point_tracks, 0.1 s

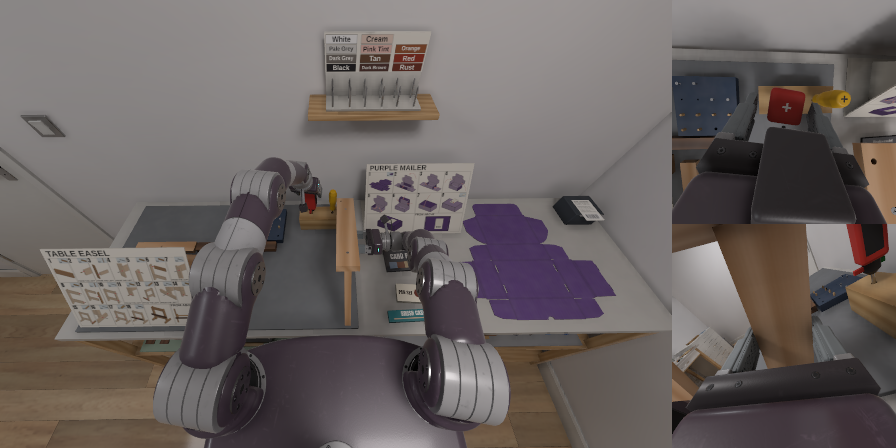R 38 64 926, -100 1 1, 0 -55 84, 70. L -101 -119 971, 6 14 99, 99 12 -8, 72. Base. Head -1 53. Camera 924, 0 -60 -80
0: (378.9, 240.4, 0.925)
1: (345.9, 248.6, 0.888)
2: (345.1, 233.5, 0.963)
10: (302.3, 181.9, 0.852)
11: (320.3, 192.8, 0.967)
12: (296.4, 190.0, 0.974)
base: (0.000, 0.000, 0.000)
head: (-0.022, 0.925)

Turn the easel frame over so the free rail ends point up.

0: (379.4, 242.4, 0.912)
1: (346.2, 247.6, 0.874)
2: (345.1, 238.7, 0.950)
10: (294.2, 180.0, 0.814)
11: (312.9, 191.5, 0.929)
12: (289.9, 188.8, 0.936)
